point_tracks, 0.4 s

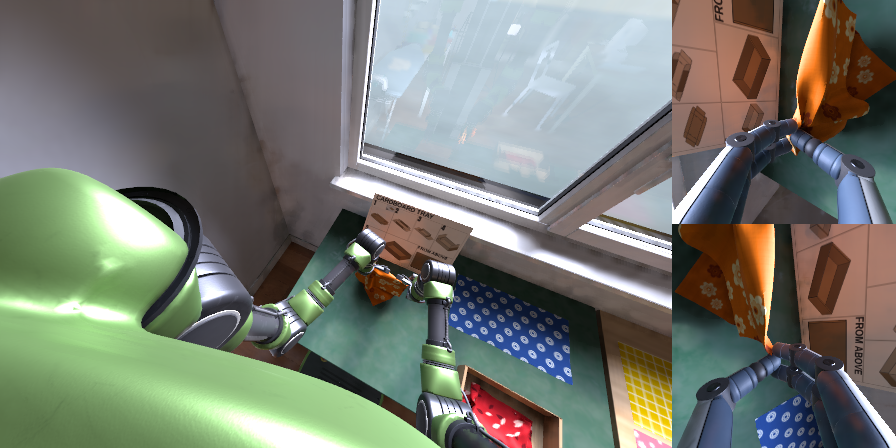R 299 235 879, 13 10 99, 43 -90 4, 0, tips 0 -12 142, 12 -4 145, -12 -9 142. L 145 152 912, 30 11 95, -41 91 2, 0, tips 0 16 142, 12 6 144, -12 3 143. Base. Camera 1010, 0 -56 -83
0: (418.4, 288.6, 0.761)
1: (410.1, 285.2, 0.879)
2: (412.2, 280.5, 0.880)
3: (0.000, -0.012, 0.142)
4: (0.012, -0.004, 0.145)
5: (-0.012, -0.009, 0.142)
10: (365.4, 261.9, 0.799)
11: (369.5, 262.6, 0.913)
12: (371.6, 258.2, 0.912)
13: (0.000, 0.016, 0.142)
14: (0.012, 0.006, 0.144)
15: (-0.012, 0.003, 0.143)
base: (0.000, 0.000, 0.000)

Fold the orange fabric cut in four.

0: (418.7, 288.8, 0.786)
1: (406.6, 286.7, 0.904)
2: (408.6, 282.1, 0.906)
3: (0.000, 0.007, 0.132)
4: (0.012, -0.022, 0.134)
5: (-0.012, -0.021, 0.134)
10: (365.3, 261.9, 0.799)
11: (369.5, 262.7, 0.912)
12: (371.6, 258.2, 0.912)
13: (0.000, -0.006, 0.132)
14: (0.012, 0.022, 0.133)
15: (-0.012, 0.019, 0.134)
